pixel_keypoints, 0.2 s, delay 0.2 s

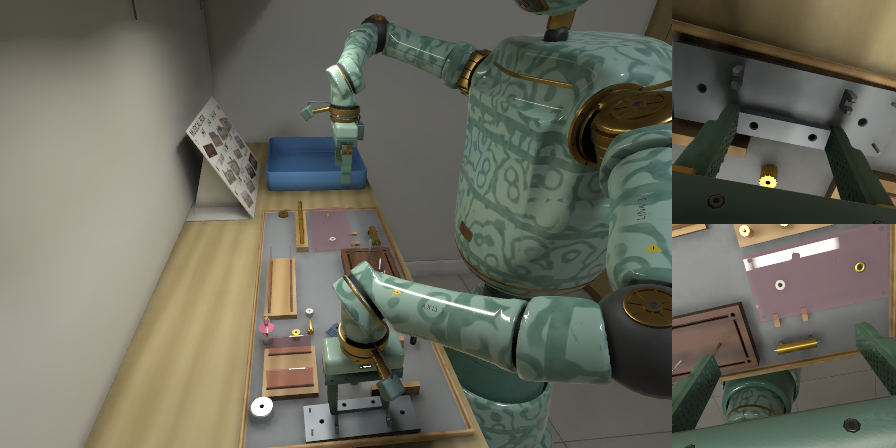R 15 -132 962, -3 87 49, -12 -49 86, 110. L 36 276 615, -1 87 49, -99 5 -12, 70. Base. Camera 570, 3 -87 -49

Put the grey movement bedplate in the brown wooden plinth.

R507344500 L528641456498735461549728460 B500500500
